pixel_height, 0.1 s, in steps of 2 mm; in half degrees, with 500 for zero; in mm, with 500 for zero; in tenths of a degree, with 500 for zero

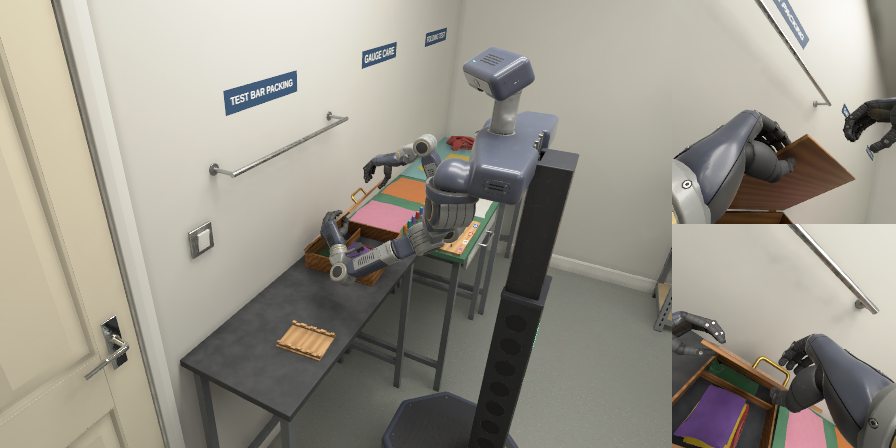R 147 679 1562, -26 96 13, -85 -29 43, 37, tips 15 22 124, 21 73 125, 4 74 125, -12 73 122, -28 75 109. L 30 778 1477, 35 -9 93, 74 64 -21, 15, tips 15 -32 124, 21 -61 126, 4 -62 126, -13 -63 121, -28 -64 109. Base. Camera 1831, 1 48 88, 100 -1 0

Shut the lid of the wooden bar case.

R369180576497500493492t500502500i500494500m500495500r500495500l500495500 L341216527500500500497t500497500i500500500m500500500r501501500l500500500 B500500500
